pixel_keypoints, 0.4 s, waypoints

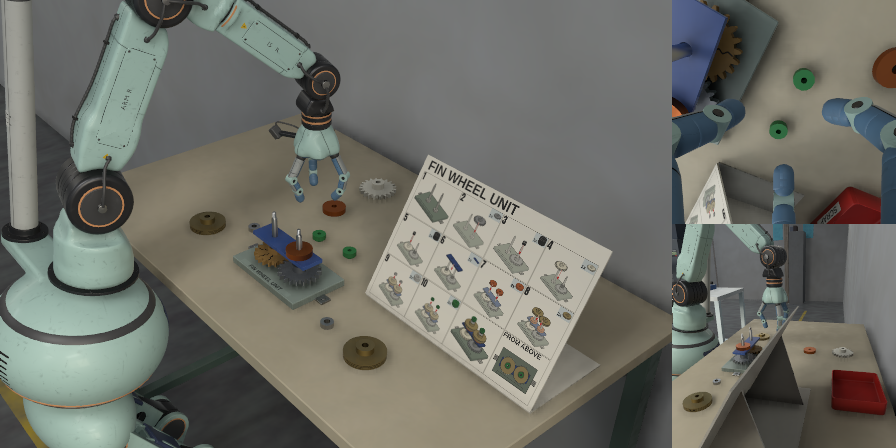R -40 -71 1776, -1 84 54, 78 -33 53, 65, tips 0 -41 146, 35 20 147, -35 20 147. Base. Camera 1883, 1 -84 -54

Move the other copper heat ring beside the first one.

R464398434446490435481470437t500500500i500500500m500500500 B500500500
